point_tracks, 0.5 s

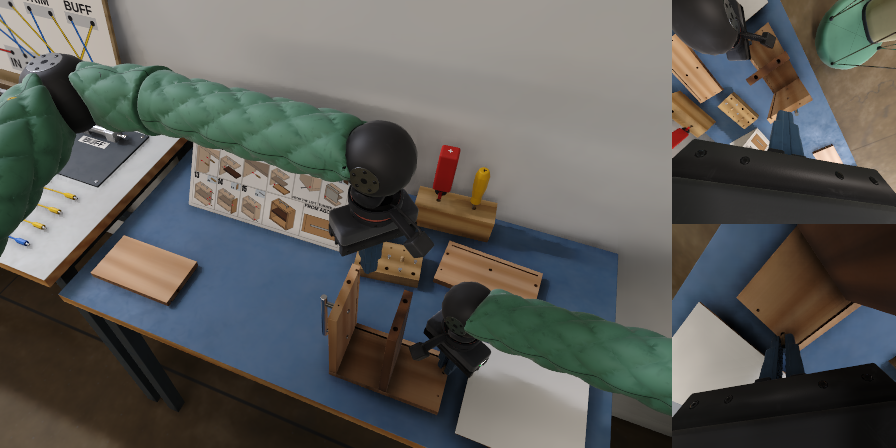R 213 271 930, 0 65 76, -63 -60 50, 6. L 49 58 722, 0 64 77, -92 30 -26, 0. Base. Camera 931, 0 -65 -76
0: (458.1, 334.4, 0.839)
1: (451.0, 369.0, 0.924)
2: (440.8, 358.9, 0.937)
10: (373.3, 208.4, 0.630)
11: (362.0, 264.1, 0.720)
12: (374.1, 259.8, 0.725)
base: (0.000, 0.000, 0.000)

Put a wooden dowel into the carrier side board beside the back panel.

0: (457.3, 336.8, 0.844)
1: (449.0, 369.8, 0.930)
2: (441.3, 362.0, 0.940)
10: (373.0, 208.5, 0.630)
11: (361.8, 264.3, 0.719)
12: (373.9, 260.0, 0.724)
